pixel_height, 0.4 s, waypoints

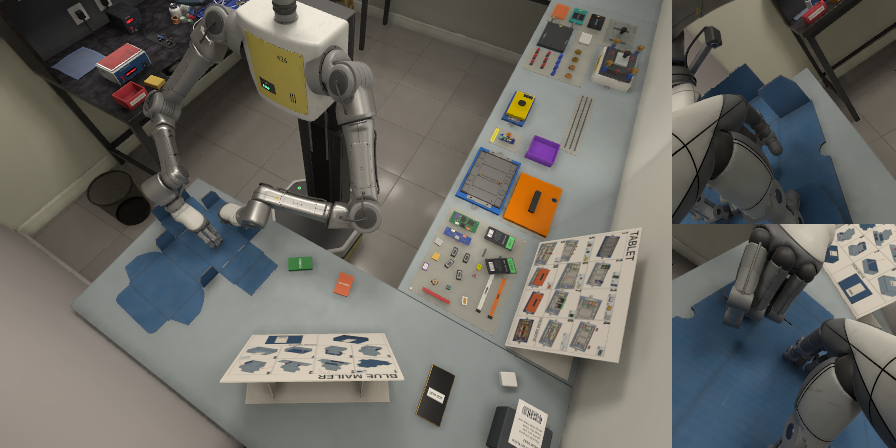R -475 1076 561, 2 100 -3, 80 -3 -59, 104, tips 9 -11 132, 25 111 135, 6 113 135, -11 113 131. L -374 1066 603, -18 98 9, 87 20 -44, 27, tips 15 -21 122, 17 -80 123, 7 -47 80, -11 -44 71. Base. Camera 1092, 0 87 49, 100 0 0

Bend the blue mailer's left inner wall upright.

R208234000503500500488t501505501i500502499m496501502r500500500 L240221081501500500499t500500499i500500500m500500500r500500500 B500500500
